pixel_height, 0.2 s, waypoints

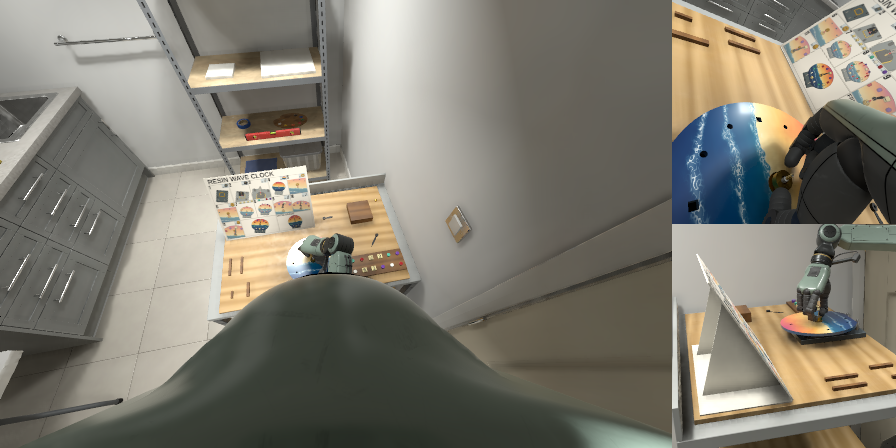R -97 907 392, 0 100 1, -84 0 54, 15, tips 22 32 128, 23 81 130, 8 53 89, -13 48 80. Base. Camera 968, 0 85 53, 100 0 0

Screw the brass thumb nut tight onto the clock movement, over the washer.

R312258061499423499500t501500500i500500500m500500500r500500499 B500500500
